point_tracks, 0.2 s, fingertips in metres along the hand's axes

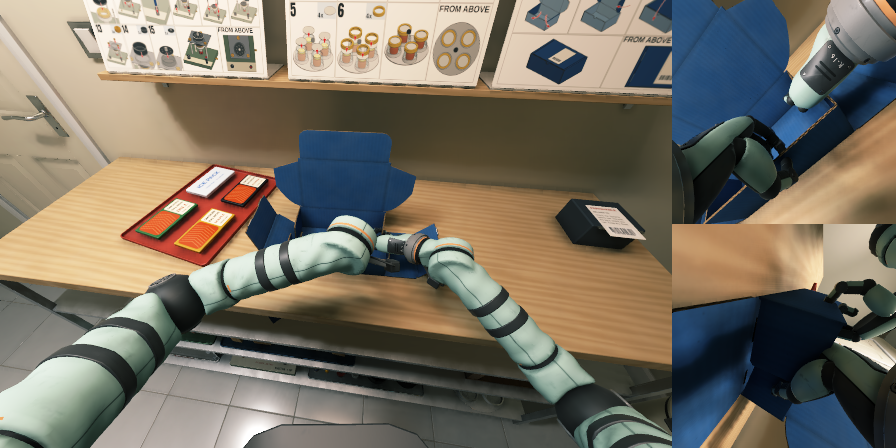R 119 26 626, 1 -31 95, -100 -1 1, 0, tips 11 35 104, 22 45 106, 3 44 105. L 33 87 561, 1 70 71, -2 71 -70, 0, tips 14 -31 89, 17 -44 88, 5 -38 53. Base. Head 0 39. Camera 513, 0 -70 -71
0: (391.1, 253.2, 0.512)
1: (385.3, 233.3, 0.626)
2: (377.5, 233.2, 0.627)
3 thumb: (0.011, 0.035, 0.104)
4 index: (0.022, 0.045, 0.106)
5 middle: (0.003, 0.044, 0.105)
10: (351.4, 224.3, 0.476)
11: (349.4, 264.2, 0.554)
12: (349.2, 257.0, 0.568)
13 thumb: (0.014, -0.031, 0.089)
14 index: (0.017, -0.044, 0.088)
15 middle: (0.005, -0.038, 0.053)
base: (0.000, 0.000, 0.000)
head: (-0.007, 0.673)

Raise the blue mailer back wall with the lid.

0: (390.6, 255.3, 0.520)
1: (384.9, 234.7, 0.634)
2: (377.2, 234.6, 0.634)
3 thumb: (0.016, 0.059, 0.093)
4 index: (0.016, 0.029, 0.098)
5 middle: (0.004, 0.036, 0.101)
10: (351.2, 224.4, 0.478)
11: (349.1, 264.2, 0.556)
12: (348.9, 257.1, 0.570)
13 thumb: (0.014, -0.029, 0.090)
14 index: (0.017, -0.045, 0.088)
15 middle: (0.005, -0.038, 0.052)
head: (-0.007, 0.674)
